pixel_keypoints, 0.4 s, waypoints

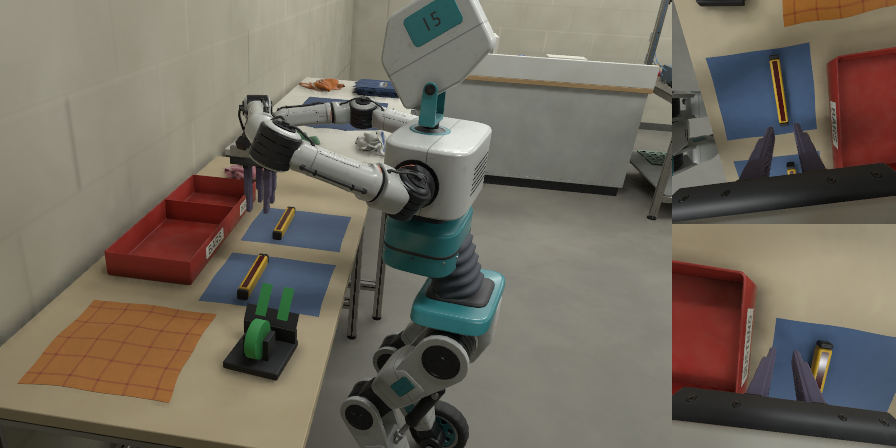R -227 -83 1854, -5 91 42, 99 11 -12, 28. L -201 -44 1473, -5 91 42, -99 -11 12, 33. Base. Camera 770, 5 -91 -42

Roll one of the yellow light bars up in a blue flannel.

R430409500 L419418569 B500500500
